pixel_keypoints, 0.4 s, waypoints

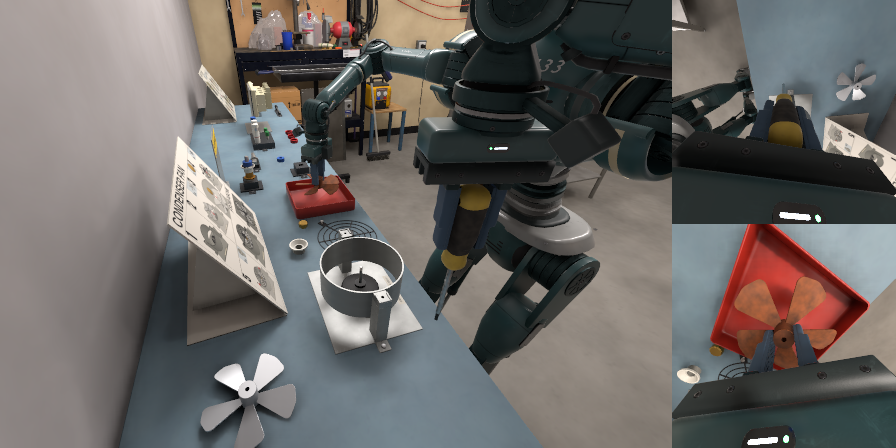R -57 -145 976, 0 82 57, 46 -50 73, 26. L 134 12 331, 1 83 56, -100 2 -2, 29. Base. Camera 508, 0 -83 -56

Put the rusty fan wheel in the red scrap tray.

R481382507481437515483434495 L653348498612515499631515498 B500500500
